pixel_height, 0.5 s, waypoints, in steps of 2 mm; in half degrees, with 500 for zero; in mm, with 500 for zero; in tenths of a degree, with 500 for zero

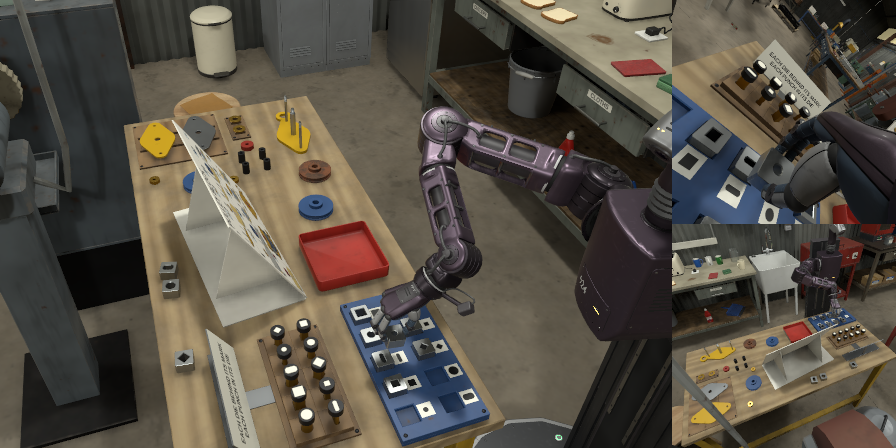R 116 932 777, -9 99 5, -96 -8 -25, 30, tips 13 17 104, 20 60 106, 6 60 105, -8 35 48, -18 34 43. Base. Camera 1843, 0 65 76, 100 -1 0

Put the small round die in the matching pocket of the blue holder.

R407384452501493502485t502524493i498486497m499489496r500500500l500500500 B500500500
